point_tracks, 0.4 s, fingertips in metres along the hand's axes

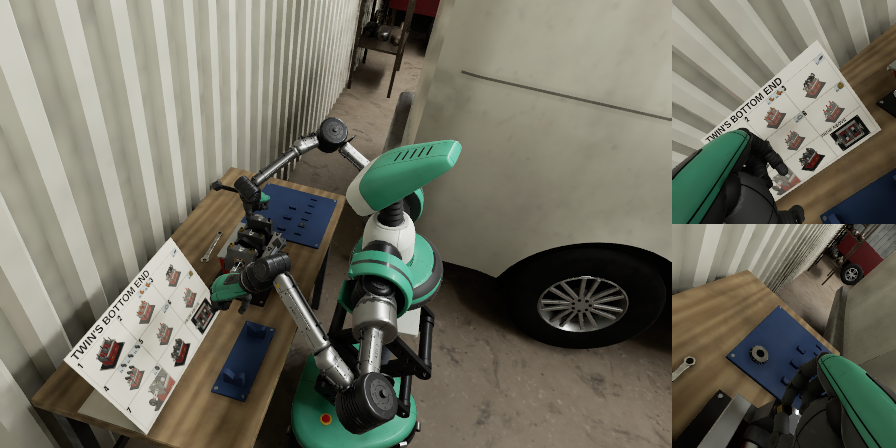R -294 -27 1438, -14 76 64, 15 -62 77, 2, tips 18 34 106, 18 57 108, 7 45 63, -10 43 56, -22 42 51. L -258 203 1009, -14 77 63, 96 26 -10, 22, tips 15 -21 124, 15 -72 125, 6 -43 74, -10 -40 66, -21 -39 60. Base. Camera 1112, 14 -76 -63
0: (251.5, 187.6, 1.362)
1: (250.1, 217.2, 1.430)
2: (252.0, 213.5, 1.447)
3 thumb: (0.018, 0.034, 0.106)
4 index: (0.018, 0.057, 0.108)
5 middle: (0.007, 0.045, 0.063)
6 ring: (-0.010, 0.043, 0.056)
7 little: (-0.022, 0.042, 0.051)
10: (229.0, 271.9, 0.933)
11: (238.1, 308.1, 1.007)
12: (222.0, 303.3, 1.011)
13 thumb: (0.015, -0.021, 0.124)
14 index: (0.015, -0.072, 0.125)
15 middle: (0.006, -0.043, 0.074)
16 ring: (-0.010, -0.040, 0.066)
17 little: (-0.021, -0.039, 0.060)
base: (0.000, 0.000, 0.000)

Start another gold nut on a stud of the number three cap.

0: (251.4, 186.9, 1.362)
1: (250.6, 217.2, 1.429)
2: (251.3, 212.6, 1.448)
3 thumb: (0.018, 0.031, 0.107)
4 index: (0.019, 0.060, 0.108)
7 little: (-0.021, 0.042, 0.051)
14 index: (0.015, -0.073, 0.125)
15 middle: (0.006, -0.044, 0.073)
